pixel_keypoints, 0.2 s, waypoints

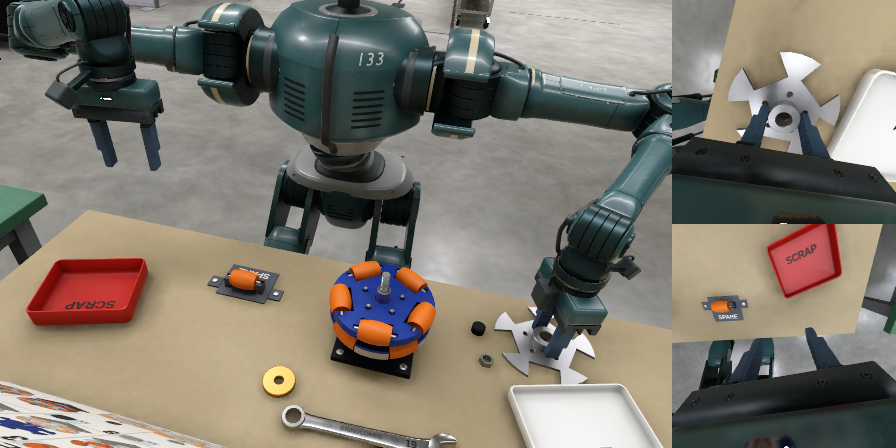R -313 -99 682, -5 79 61, -100 -9 3, 58. L 331 178 697, -4 79 61, 1 61 -79, 41. Base. Camera 1369, 5 -79 -61

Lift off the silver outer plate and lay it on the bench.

R278289502322406501272400501 L736586501718699492699639511 B500500500
